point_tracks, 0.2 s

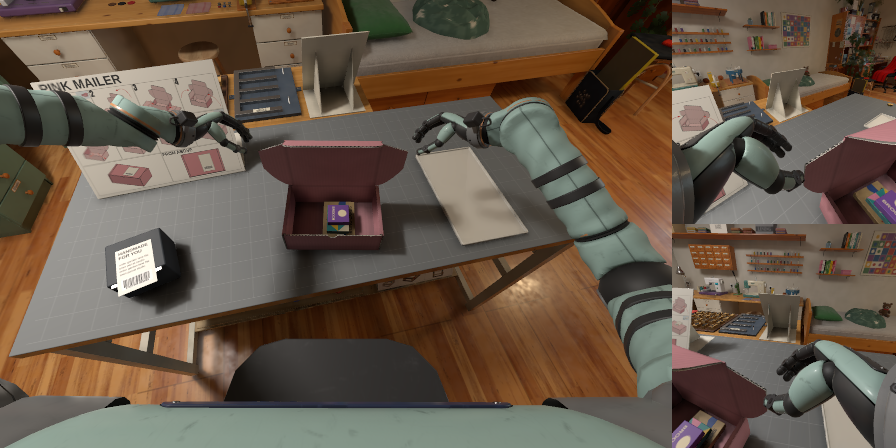R 185 -177 599, -67 39 63, 1 -85 53, 30, tips 13 19 104, 17 60 105, 4 61 105. L -202 -179 601, 67 40 63, -1 85 -53, 29, tips 13 -19 104, 18 -60 105, 3 -61 105. Base. Head 0 55. Camera 625, 0 -54 -84
0: (472.6, 106.7, 0.524)
1: (420.5, 150.5, 0.586)
2: (417.0, 135.0, 0.613)
3: (0.013, 0.019, 0.104)
4: (0.017, 0.060, 0.105)
5: (0.004, 0.061, 0.105)
10: (188.8, 105.6, 0.525)
11: (241.3, 149.8, 0.588)
12: (245.4, 134.5, 0.614)
13: (0.013, -0.019, 0.104)
14: (0.018, -0.060, 0.105)
15: (0.003, -0.061, 0.105)
base: (0.000, 0.000, 0.000)
head: (0.002, 0.959)

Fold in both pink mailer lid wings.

0: (463.4, 111.9, 0.534)
1: (413.0, 153.5, 0.598)
2: (410.2, 139.9, 0.621)
3: (0.013, 0.020, 0.104)
4: (0.017, 0.058, 0.105)
5: (0.004, 0.059, 0.105)
10: (199.3, 110.7, 0.534)
11: (250.3, 152.1, 0.599)
12: (253.3, 139.9, 0.620)
13: (0.013, -0.023, 0.104)
14: (0.018, -0.057, 0.105)
15: (0.003, -0.060, 0.105)
